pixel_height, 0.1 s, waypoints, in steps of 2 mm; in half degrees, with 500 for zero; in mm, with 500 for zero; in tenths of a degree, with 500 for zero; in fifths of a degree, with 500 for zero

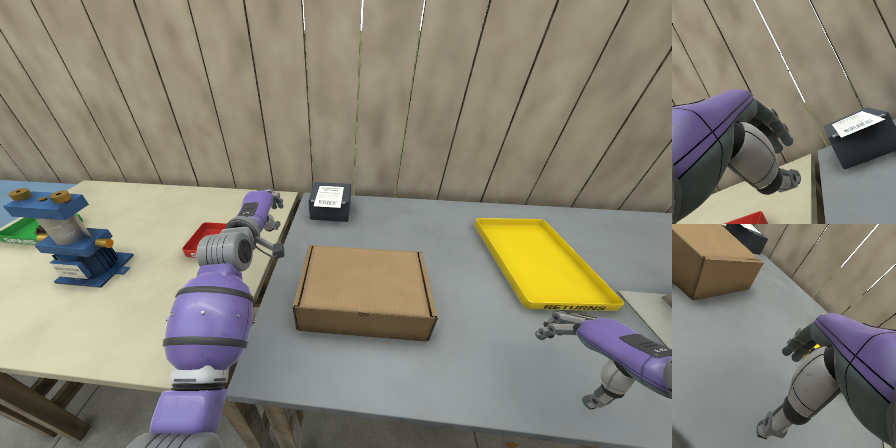R 367 440 206, -3 98 17, -16 -18 97, 84, tips 15 -3 125, 21 96 126, 4 97 126, -13 97 122. L -146 387 544, 16 72 68, 3 68 -73, 30, tips 15 -24 124, 23 -70 125, 6 -69 125, -10 -40 66. Base. Head 8 37. Camera 1281, 0 61 79, 100 0 0

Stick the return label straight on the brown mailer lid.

R566364421500501500499t500501500i500499500m500500500r500500500 L275213447500502499499t500500500i500500500m500500500r500500500 B503539453 E499500
